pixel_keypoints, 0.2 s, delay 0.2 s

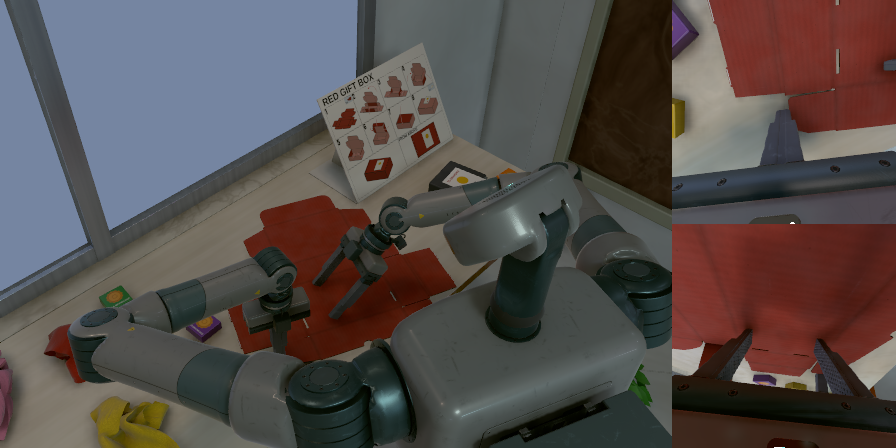R -21 169 1597, -59 73 35, 37 63 -68, 96. L -121 277 1481, -1 73 68, 93 -25 29, 0. Base. Camera 1233, 0 -73 -68

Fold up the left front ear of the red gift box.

R520560504480587506499642503 L448616487455668488447672488 B500500500
